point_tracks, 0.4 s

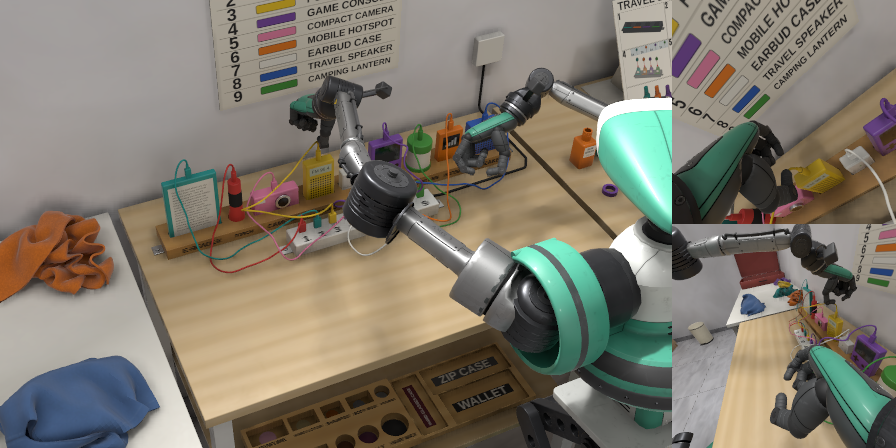R 281 -90 1811, -7 100 -5, -100 -7 7, 10, tips 18 29 107, 18 65 108, 7 44 74, -10 41 66, -21 39 59. L -43 -176 1906, -12 71 70, 40 68 -61, 12, tips 17 -28 107, 17 -66 108, 7 -44 74, -10 -41 66, -21 -39 60. Base. Camera 1324, 1 -74 -67
0: (483.0, 115.9, 1.817)
1: (487.0, 177.5, 1.810)
2: (471.3, 176.5, 1.812)
3: (0.018, 0.029, 0.107)
4: (0.018, 0.065, 0.108)
5: (0.007, 0.044, 0.074)
6: (-0.010, 0.041, 0.066)
7: (-0.021, 0.039, 0.059)
10: (320.9, 90.1, 1.822)
11: (317.3, 142.0, 1.897)
12: (311.3, 132.4, 1.916)
13: (0.017, -0.028, 0.107)
14: (0.017, -0.066, 0.108)
15: (0.007, -0.044, 0.074)
16: (-0.010, -0.041, 0.066)
17: (-0.021, -0.039, 0.060)
base: (0.000, 0.000, 0.000)

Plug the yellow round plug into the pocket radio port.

0: (482.8, 116.1, 1.817)
1: (486.8, 177.6, 1.810)
2: (471.0, 176.7, 1.813)
3: (0.018, 0.029, 0.106)
4: (0.019, 0.064, 0.108)
10: (321.9, 89.9, 1.816)
11: (318.3, 142.1, 1.890)
12: (312.2, 132.5, 1.910)
13: (0.017, -0.029, 0.107)
